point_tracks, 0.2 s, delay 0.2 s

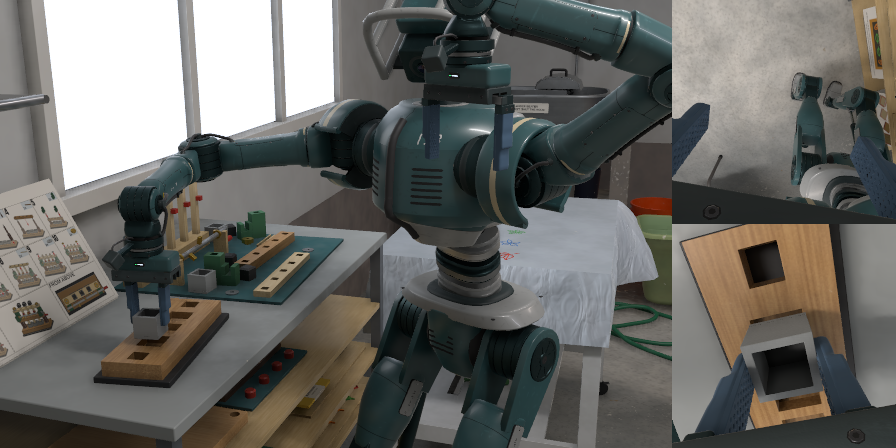R -333 167 1429, 2 96 26, -98 -3 19, 45. L 173 -92 1067, 2 97 26, -64 -19 75, 110. Base. Camera 613, -2 -97 -26
0: (143.8, 252.0, 1.398)
1: (166.2, 317.0, 1.423)
2: (132.1, 314.9, 1.435)
10: (465.9, 63.0, 1.036)
11: (428.8, 148.5, 1.116)
12: (502.7, 160.4, 1.019)
base: (0.000, 0.000, 0.000)

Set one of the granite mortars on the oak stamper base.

0: (144.8, 258.3, 1.402)
1: (165.2, 322.7, 1.428)
2: (136.6, 321.4, 1.438)
10: (466.1, 63.2, 1.036)
11: (429.0, 148.7, 1.116)
12: (503.0, 160.7, 1.019)
